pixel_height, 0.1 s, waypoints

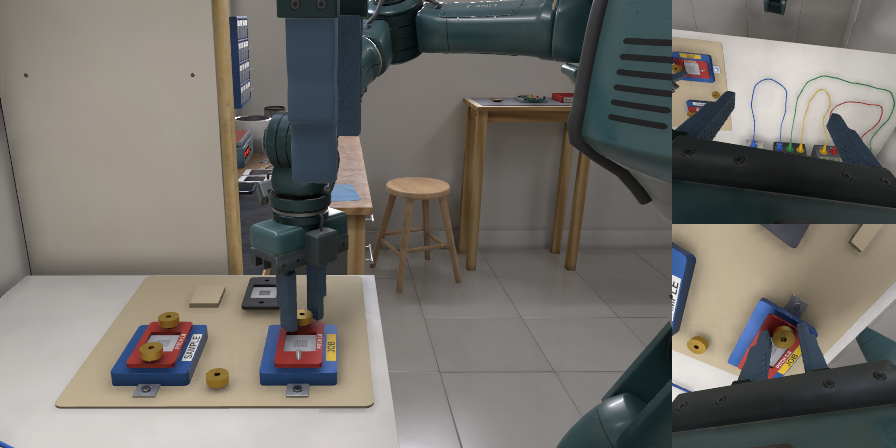R -41 337 654, 0 100 -1, 71 1 70, 32. L -2 62 340, 0 100 0, -13 0 -99, 110. Base. Camera 376, 0 32 95, 100 0 0

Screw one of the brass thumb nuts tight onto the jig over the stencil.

R301313040499420501500 L331132314 B500500500
